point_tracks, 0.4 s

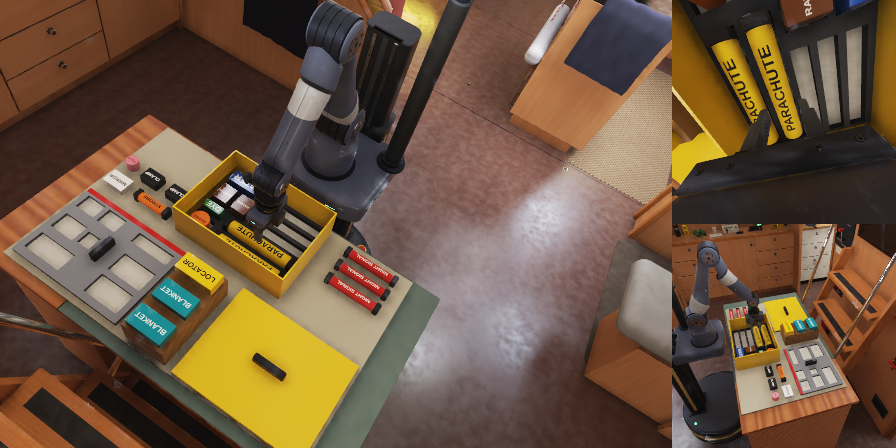R -188 18 1276, -19 54 82, 52 -65 55, 42. Base. Camera 1191, 19 -55 -81
0: (266.9, 203.4, 1.178)
1: (256.2, 237.5, 1.259)
2: (270.4, 222.1, 1.293)
base: (0.000, 0.000, 0.000)

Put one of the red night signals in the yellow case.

0: (301.7, 199.0, 1.142)
1: (289.6, 233.4, 1.226)
2: (302.7, 218.2, 1.257)
